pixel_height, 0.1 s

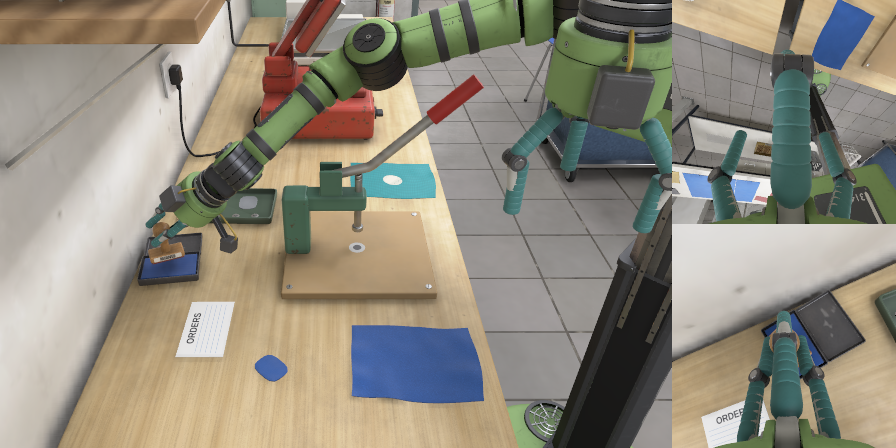R -320 600 822, -72 68 15, -2 -24 97, 29. L 202 263 403, 0 100 0, -71 0 71, 102. Camera 694, 0 58 82, 100 0 0

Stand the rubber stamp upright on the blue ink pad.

R160232091500500500471 L571201431
